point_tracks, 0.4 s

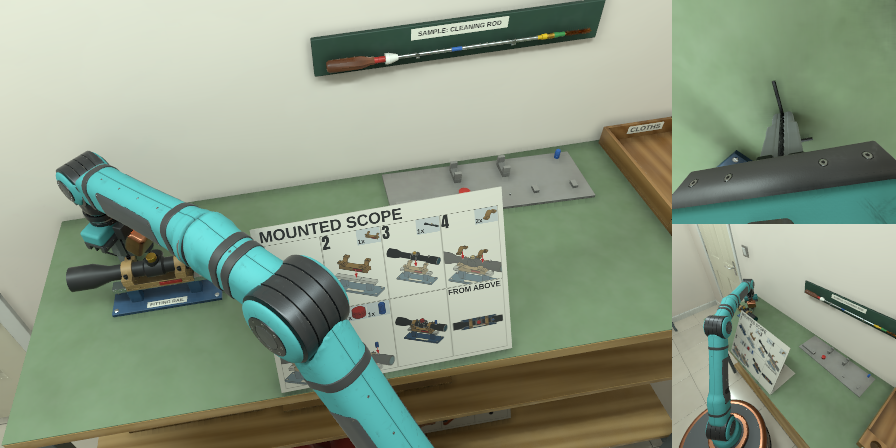R -460 69 1226, 7 69 72, 36 -69 63, 3. Base. Camera 1757, -7 -69 -72
0: (104.6, 215.7, 1.140)
1: (121.1, 258.3, 1.219)
2: (127.6, 250.5, 1.233)
base: (0.000, 0.000, 0.000)

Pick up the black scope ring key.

0: (101.9, 211.4, 1.130)
1: (119.1, 254.0, 1.210)
2: (124.7, 247.4, 1.223)
